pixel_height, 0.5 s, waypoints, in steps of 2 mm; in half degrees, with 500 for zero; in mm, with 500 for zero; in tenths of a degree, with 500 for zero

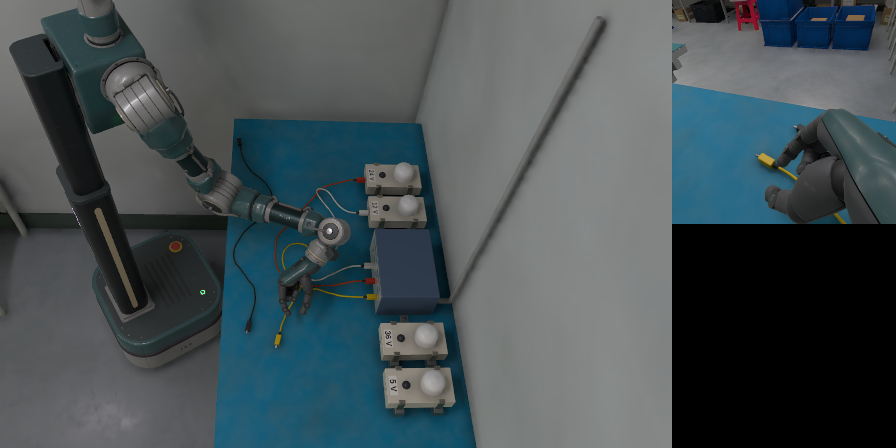R 22 1399 688, 9 75 -66, -99 1 -11, 11, tips 15 28 125, 16 65 126, 6 43 74, -10 40 66, -22 39 60. Base. Camera 2224, 7 82 56, 100 -9 0

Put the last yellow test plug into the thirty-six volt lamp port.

R281318398500535501499t501499500i500500500m500500499r500500500l500500500 B500500500
